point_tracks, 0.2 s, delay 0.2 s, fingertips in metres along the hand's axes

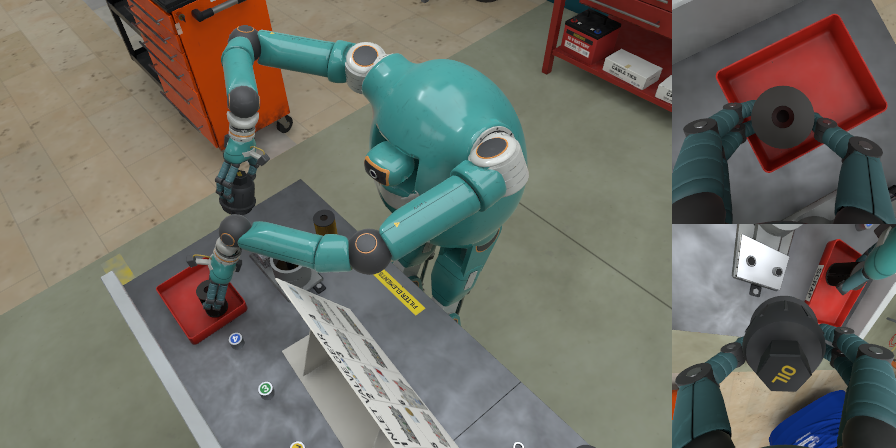R -242 -89 1429, -15 79 60, -52 45 -73, 71, tips 0 -45 145, 12 43 146, -12 43 146. L -303 167 1404, -36 65 67, -11 -74 66, 49, tips 0 33 145, 12 -34 147, -12 -33 146. Base. Camera 1202, -11 -65 -75
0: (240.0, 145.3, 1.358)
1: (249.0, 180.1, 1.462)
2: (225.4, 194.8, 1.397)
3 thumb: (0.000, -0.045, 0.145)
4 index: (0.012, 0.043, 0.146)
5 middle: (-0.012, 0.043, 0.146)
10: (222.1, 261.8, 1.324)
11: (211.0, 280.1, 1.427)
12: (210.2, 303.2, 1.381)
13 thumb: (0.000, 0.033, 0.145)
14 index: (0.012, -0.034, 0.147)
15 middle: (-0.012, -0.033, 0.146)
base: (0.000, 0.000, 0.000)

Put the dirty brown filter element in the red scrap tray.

0: (240.0, 145.2, 1.358)
1: (247.1, 181.1, 1.457)
2: (227.4, 193.4, 1.401)
3 thumb: (0.000, -0.012, 0.138)
4 index: (0.012, 0.017, 0.142)
5 middle: (-0.012, 0.017, 0.142)
10: (222.2, 262.0, 1.325)
11: (211.2, 279.3, 1.430)
12: (210.3, 304.6, 1.380)
13 thumb: (0.000, 0.037, 0.145)
14 index: (0.012, -0.038, 0.147)
15 middle: (-0.012, -0.037, 0.146)
